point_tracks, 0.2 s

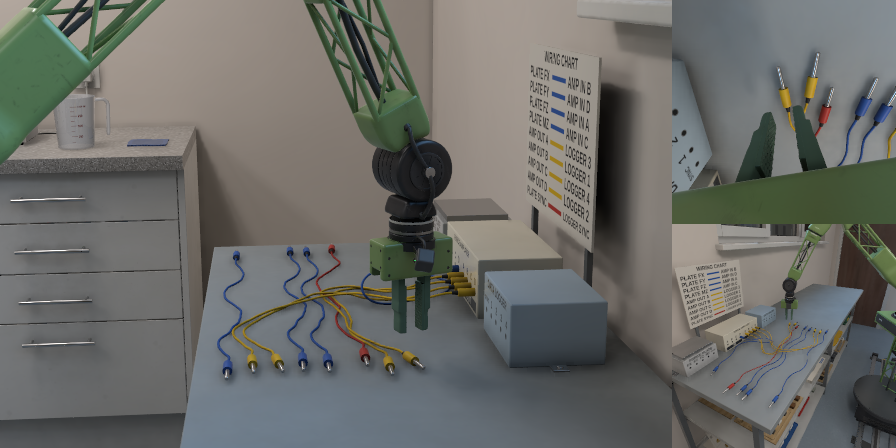R 108 155 1544, 1 97 22, -91 10 -40, 24. Base. Camera 538, -1 -98 -22
0: (410.2, 250.0, 1.517)
1: (423.0, 328.2, 1.553)
2: (396.4, 332.5, 1.536)
base: (0.000, 0.000, 0.000)

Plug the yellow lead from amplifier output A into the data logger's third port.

0: (408.2, 256.0, 1.513)
1: (421.5, 334.4, 1.548)
2: (394.3, 338.5, 1.532)
